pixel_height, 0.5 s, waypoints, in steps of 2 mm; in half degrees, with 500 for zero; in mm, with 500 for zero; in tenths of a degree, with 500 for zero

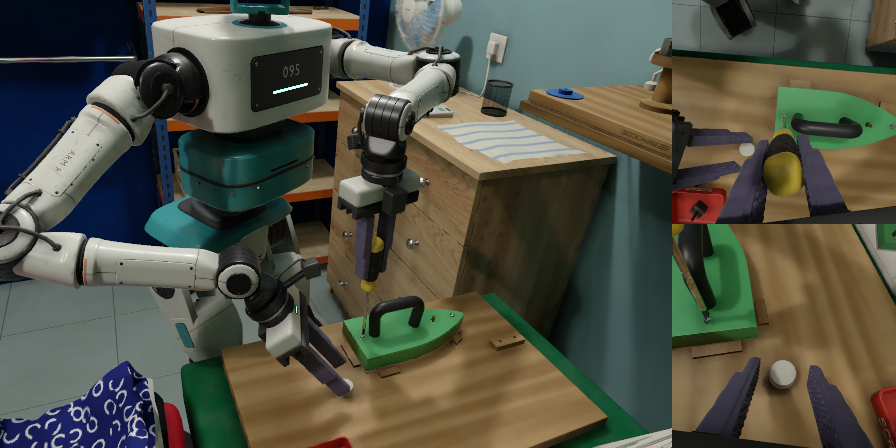R 48 628 617, 62 79 5, 9 0 -100, 51. L 92 476 713, 0 100 0, 81 0 59, 29. Base. Camera 1395, 3 49 87, 100 -7 0

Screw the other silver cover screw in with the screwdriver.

R338372384500499500500 L370265460499370500471 B499500500
